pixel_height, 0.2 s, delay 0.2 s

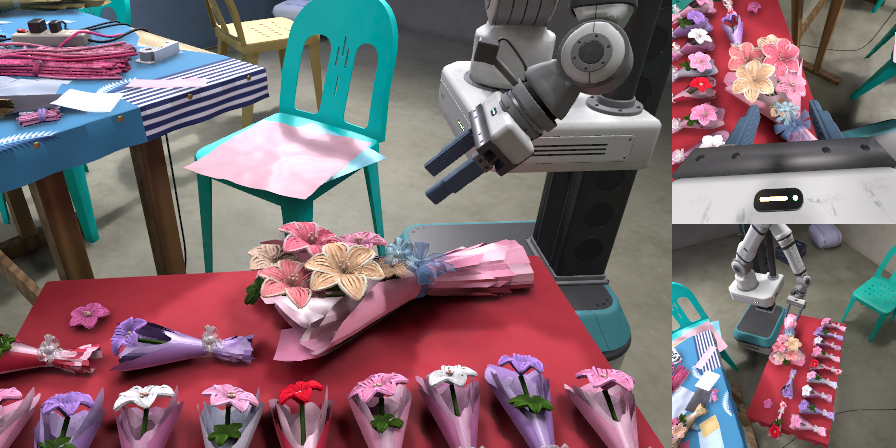R 128 343 636, -70 71 8, 12 0 99, 63. Camera 547, 0 54 84, 100 0 0

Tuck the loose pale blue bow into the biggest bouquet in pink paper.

done
